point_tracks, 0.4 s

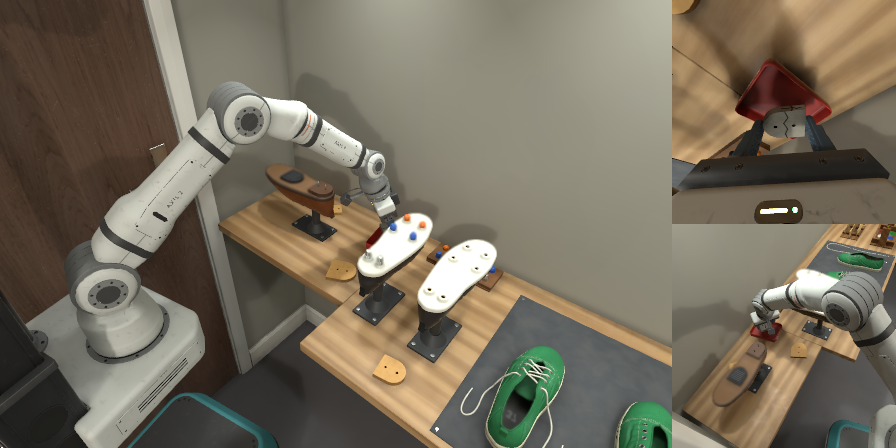R 155 9 1176, 34 71 61, -20 -58 79, 59. Camera 778, -1 -80 -60
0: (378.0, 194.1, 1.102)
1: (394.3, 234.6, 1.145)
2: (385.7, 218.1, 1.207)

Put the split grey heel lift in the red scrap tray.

0: (377.7, 196.7, 1.107)
1: (393.4, 236.1, 1.153)
2: (385.7, 221.2, 1.209)
